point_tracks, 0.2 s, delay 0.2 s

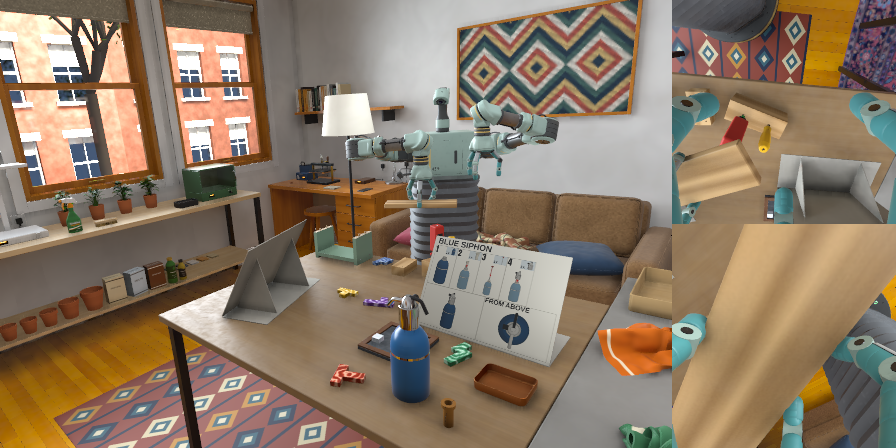R 344 -92 1763, 6 97 25, 28 -25 93, 90, tips 0 -71 145, 35 29 147, -32 29 146. L 577 -200 1732, 7 96 26, 99 -3 -12, 114, tips 0 65 147, 56 -32 147, -56 -33 147. Base. Camera 705, -7 -96 -26
0: (419.9, 170.8, 1.733)
1: (418.8, 203.3, 1.712)
2: (421.4, 197.6, 1.814)
3: (0.000, -0.071, 0.145)
4: (0.035, 0.029, 0.147)
5: (-0.032, 0.029, 0.146)
10: (480.9, 142.1, 1.700)
11: (497.8, 171.9, 1.723)
12: (462.9, 173.5, 1.740)
13: (0.000, 0.065, 0.147)
14: (0.056, -0.032, 0.147)
15: (-0.056, -0.033, 0.147)
base: (0.000, 0.000, 0.000)

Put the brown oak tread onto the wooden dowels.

0: (423.3, 166.1, 1.759)
1: (424.4, 197.7, 1.743)
2: (423.1, 193.1, 1.835)
3: (0.000, -0.041, 0.146)
4: (0.029, 0.010, 0.145)
5: (-0.025, 0.006, 0.142)
10: (470.5, 140.9, 1.688)
11: (487.9, 170.9, 1.708)
12: (452.6, 172.5, 1.728)
14: (0.057, -0.032, 0.147)
15: (-0.057, -0.032, 0.146)
